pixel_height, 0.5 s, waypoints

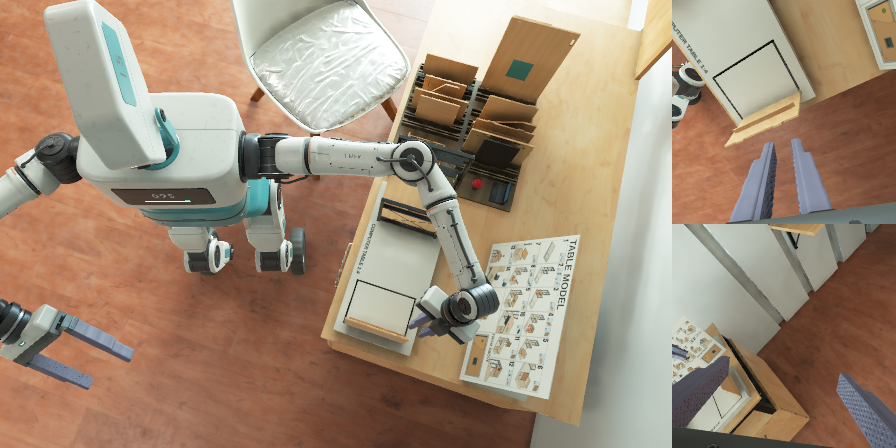R -451 980 33, 65 66 -37, -76 55 -35, 128. L 186 1198 132, -30 95 -9, 75 18 -64, 19. Base. Camera 1482, -1 95 31, 100 1 0

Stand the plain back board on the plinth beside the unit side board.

R104367502 L451306302503438488500
